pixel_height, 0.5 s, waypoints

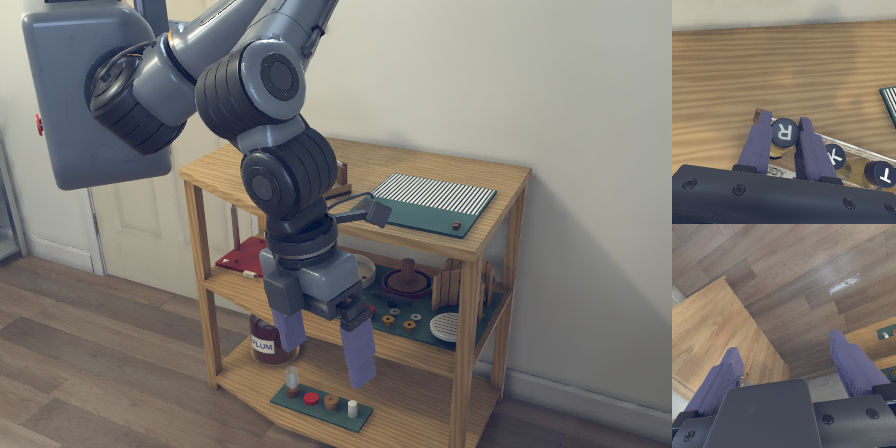R -17 426 568, 14 99 1, -70 9 71, 94. L -136 509 1696, 51 72 47, 68 0 -73, 27. Base. Camera 659, -1 44 90, 100 2 0

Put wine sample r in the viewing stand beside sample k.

R325352233 L286120139500500501473 B500500500
